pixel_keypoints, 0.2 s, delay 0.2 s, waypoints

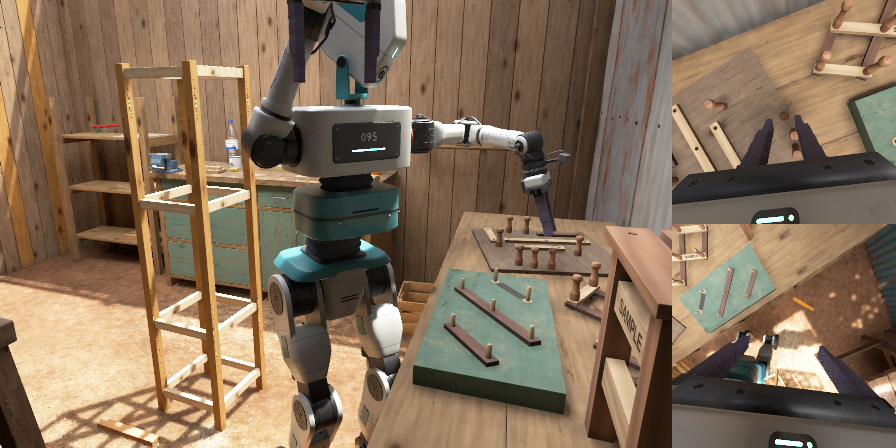R 1 -253 794, 1 96 27, -87 14 -48, 128. L 621 17 1351, 27 96 9, -54 23 -81, 40. Base. Camera 515, -1 -96 -27

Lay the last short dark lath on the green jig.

R499163500 L708438570715497574716490574 B499500500
